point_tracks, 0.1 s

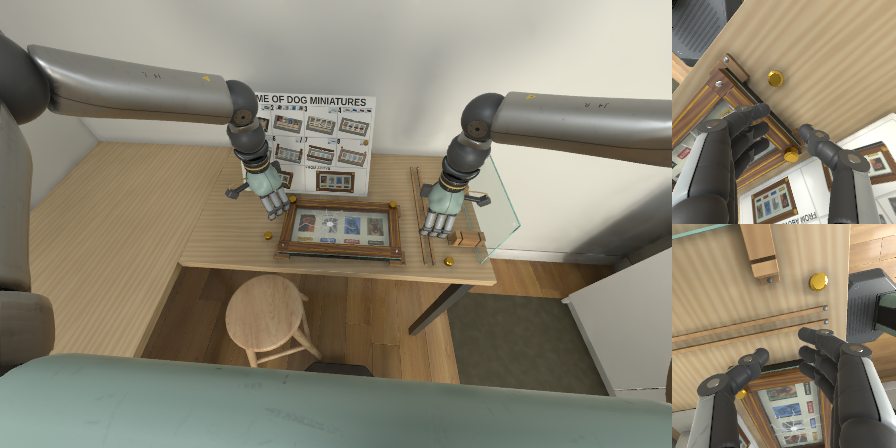R 257 -1 684, -2 61 79, -19 78 -60, 34, tips 0 -27 145, 23 25 147, 0 25 146, -23 25 146. L -182 -50 718, 2 60 80, -66 -59 46, 33, tips 0 26 145, 23 -25 147, 0 -25 147, -23 -24 146. Base. Head 4 54. Camera 646, 0 -58 -82
0: (446.1, 191.3, 0.589)
1: (429.5, 215.1, 0.700)
2: (430.3, 230.6, 0.668)
3: (0.000, -0.027, 0.145)
4: (0.023, 0.025, 0.147)
5: (0.000, 0.025, 0.146)
6: (-0.023, 0.025, 0.146)
10: (259.7, 173.5, 0.621)
11: (265.8, 200.2, 0.730)
12: (276.1, 210.7, 0.705)
13: (0.000, 0.026, 0.145)
14: (0.023, -0.025, 0.147)
15: (0.000, -0.025, 0.147)
16: (-0.023, -0.024, 0.146)
base: (0.000, 0.000, 0.000)
head: (0.070, 0.951)

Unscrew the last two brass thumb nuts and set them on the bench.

0: (438.8, 186.2, 0.598)
1: (427.7, 211.6, 0.707)
2: (419.2, 223.6, 0.681)
3: (0.000, -0.026, 0.145)
5: (0.000, 0.026, 0.146)
10: (263.6, 170.5, 0.627)
11: (272.6, 196.2, 0.738)
12: (274.5, 209.7, 0.707)
16: (-0.023, -0.024, 0.147)
head: (0.068, 0.950)
